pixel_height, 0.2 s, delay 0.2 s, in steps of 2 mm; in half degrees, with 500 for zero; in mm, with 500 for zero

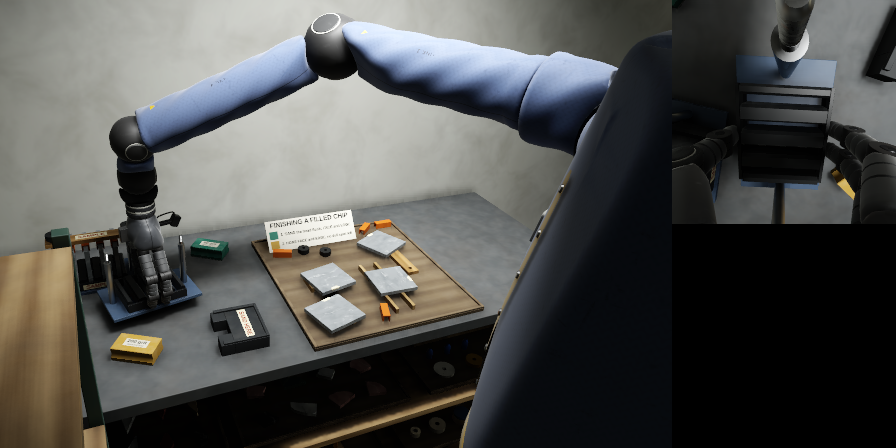R -385 739 1081, -1 100 0, 58 0 -82, 109, tips 0 -68 177, 15 63 178, -15 64 178. Camera 1654, 3 46 89, 100 -5 0

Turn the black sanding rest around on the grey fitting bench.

R149290446500492500485t500536498i500472499m500472499
